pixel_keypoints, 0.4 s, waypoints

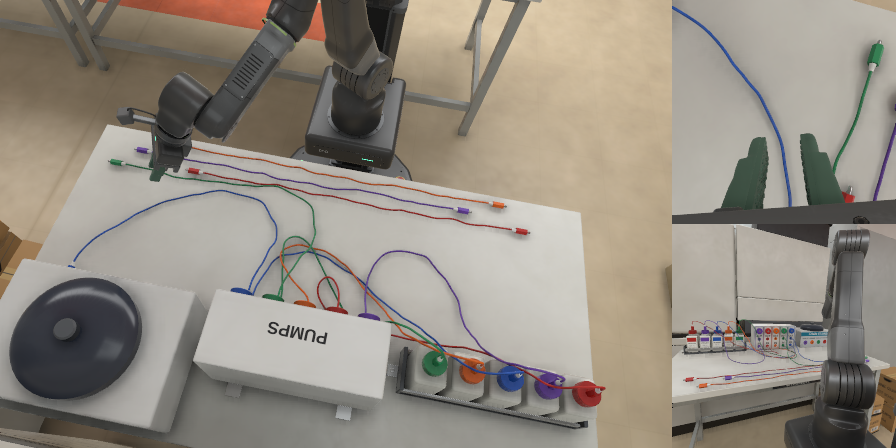R -388 -116 998, -52 49 70, -23 -87 44, 24. Base. Camera 972, 6 -46 -89

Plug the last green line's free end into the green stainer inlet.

R296355582282403585289380585
